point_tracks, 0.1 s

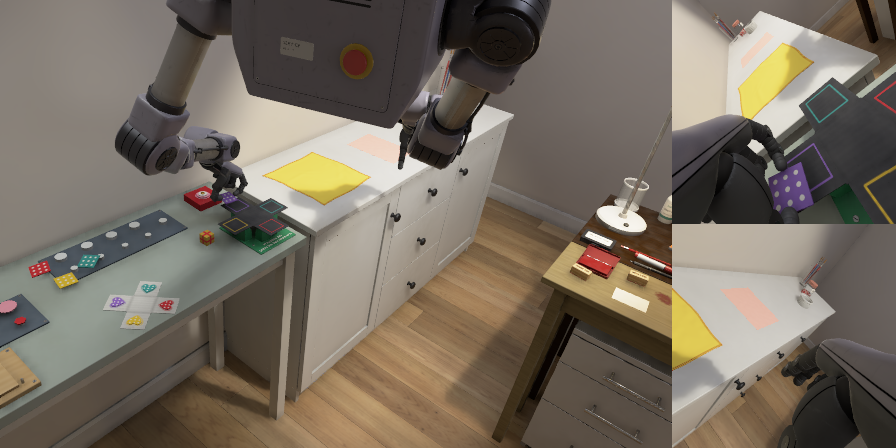R 202 -193 1550, -10 83 55, 36 -49 79, 96, tips 15 -12 123, 26 105 124, 5 106 125, -16 106 122, -40 102 103. L -305 -73 1499, -23 80 55, -56 35 -75, 22, tips 15 -20 109, 23 -71 110, 5 -45 63, -12 -43 56, -28 -40 50. Base. Camera 872, 10 -83 -55
0: (412.4, 117.4, 1.484)
1: (399.7, 164.4, 1.504)
2: (410.1, 148.7, 1.596)
3: (0.015, -0.012, 0.123)
4: (0.026, 0.105, 0.124)
5: (0.005, 0.106, 0.125)
6: (-0.016, 0.106, 0.122)
7: (-0.040, 0.102, 0.103)
10: (231.0, 159.4, 1.432)
11: (220.3, 199.2, 1.483)
12: (231.2, 194.4, 1.514)
13: (0.015, -0.020, 0.109)
14: (0.023, -0.071, 0.110)
15: (0.005, -0.045, 0.063)
16: (-0.012, -0.043, 0.056)
17: (-0.028, -0.040, 0.050)
base: (0.000, 0.000, 0.000)

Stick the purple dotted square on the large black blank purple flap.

0: (412.5, 117.4, 1.484)
1: (399.8, 164.3, 1.504)
2: (410.1, 148.7, 1.596)
10: (235.0, 159.3, 1.442)
11: (231.1, 199.4, 1.498)
12: (237.4, 195.7, 1.518)
13: (0.016, -0.029, 0.106)
14: (0.023, -0.062, 0.107)
17: (-0.028, -0.041, 0.050)
